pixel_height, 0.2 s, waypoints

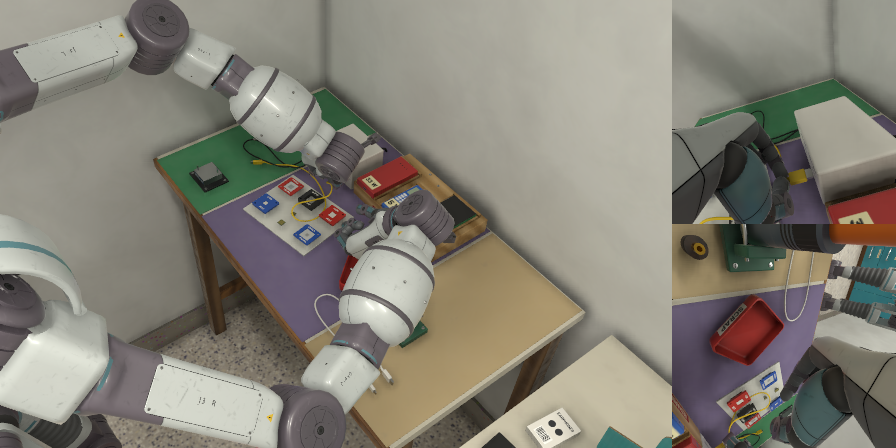R 48 1097 1024, -28 33 90, -66 61 -43, 13, tips 22 35 153, 23 82 155, 9 55 93. L -7 1194 1245, 19 96 20, 68 2 -73, 0, tips 24 -49 133, 28 -65 136, 9 -56 79. Base. Camera 1234, 1 74 68, 100 -1 0

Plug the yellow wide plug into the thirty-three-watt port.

R353218137500500500501t500500500i500500500m500500500 L330179041t501493496i501506496m500500501 B500500500
